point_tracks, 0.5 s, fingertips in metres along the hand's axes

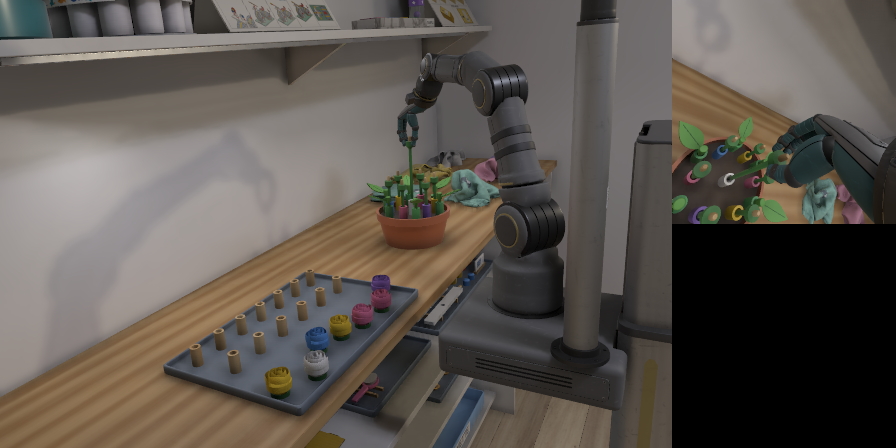R 196 -219 1477, 9 95 30, -49 -22 84, 15, tips 13 24 104, 20 51 105, 5 52 105. Base. Camera 524, -8 -95 -30
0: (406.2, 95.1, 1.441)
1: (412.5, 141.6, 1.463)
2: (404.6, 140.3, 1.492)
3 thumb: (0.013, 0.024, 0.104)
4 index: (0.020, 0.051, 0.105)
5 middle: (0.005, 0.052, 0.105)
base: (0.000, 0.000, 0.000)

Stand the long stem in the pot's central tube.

0: (406.4, 101.1, 1.446)
1: (411.1, 147.1, 1.473)
2: (406.5, 146.3, 1.490)
3 thumb: (0.014, 0.036, 0.101)
4 index: (0.019, 0.045, 0.103)
5 middle: (0.005, 0.047, 0.103)
